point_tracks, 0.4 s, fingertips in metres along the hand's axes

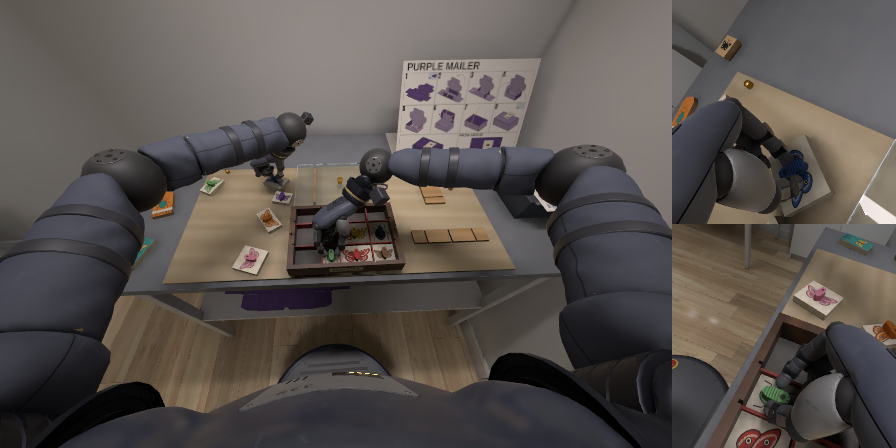R -11 66 539, 3 88 48, -100 7 -6, 6, tips 16 33 124, 15 63 125, 7 44 67, -10 41 59, -22 41 54. L -190 -147 702, 0 59 81, 90 36 -26, 2, tips 15 -35 125, 16 -60 126, 7 -43 74, -10 -40 66, -21 -39 60. Base. Camera 524, 0 -58 -81
0: (328.0, 204.7, 0.482)
1: (335.6, 250.1, 0.540)
2: (325.1, 250.9, 0.538)
3 thumb: (0.016, 0.033, 0.124)
4 index: (0.015, 0.063, 0.125)
5 middle: (0.007, 0.044, 0.067)
6 ring: (-0.010, 0.041, 0.059)
7 little: (-0.022, 0.041, 0.054)
10: (264.5, 142.4, 0.605)
11: (277.2, 177.1, 0.699)
12: (271.4, 175.0, 0.705)
13 thumb: (0.015, -0.035, 0.125)
14 index: (0.016, -0.060, 0.126)
15 middle: (0.007, -0.043, 0.074)
16 ring: (-0.010, -0.040, 0.066)
17 little: (-0.021, -0.039, 0.060)
base: (0.000, 0.000, 0.000)

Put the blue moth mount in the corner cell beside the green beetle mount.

0: (330.8, 198.6, 0.455)
1: (342.6, 243.7, 0.522)
2: (328.3, 246.4, 0.517)
3 thumb: (0.015, 0.026, 0.124)
4 index: (0.016, 0.067, 0.125)
5 middle: (0.007, 0.044, 0.070)
6 ring: (-0.010, 0.040, 0.064)
7 little: (-0.022, 0.041, 0.057)
10: (264.4, 142.3, 0.605)
11: (276.8, 176.9, 0.699)
12: (271.5, 175.0, 0.704)
13 thumb: (0.016, -0.046, 0.121)
14 index: (0.018, -0.048, 0.122)
15 middle: (0.007, -0.043, 0.071)
16 ring: (-0.010, -0.040, 0.063)
17 little: (-0.020, -0.039, 0.057)
